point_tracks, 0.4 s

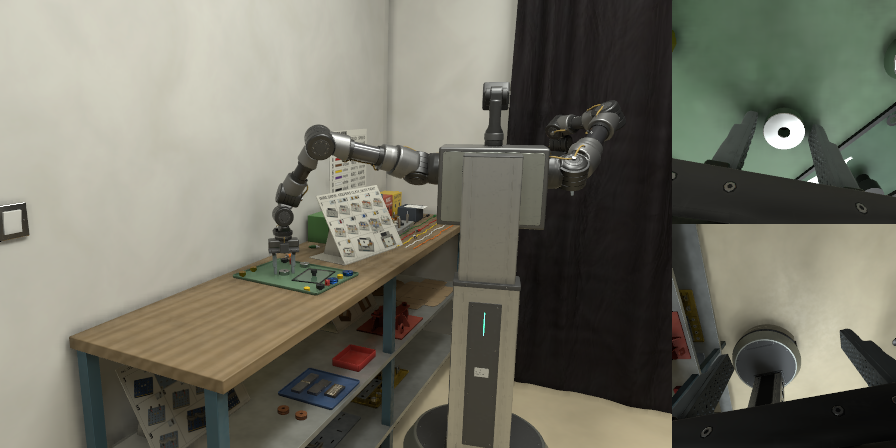R 948 -137 2379, 0 98 20, 96 5 -26, 110. L -194 173 2071, 0 98 21, 99 -4 17, 54. Base. Camera 612, 0 -98 -20
0: (558.2, 163.1, 2.355)
1: (539.9, 190.6, 2.396)
2: (572.2, 191.7, 2.362)
10: (282.4, 238.1, 2.046)
11: (293.0, 268.8, 2.077)
12: (273.3, 269.9, 2.065)
base: (0.000, 0.000, 0.000)

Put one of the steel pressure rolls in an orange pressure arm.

0: (558.4, 163.2, 2.355)
1: (540.1, 190.6, 2.396)
2: (572.5, 191.8, 2.362)
10: (282.7, 238.5, 2.045)
11: (293.2, 269.2, 2.076)
12: (273.5, 270.3, 2.064)
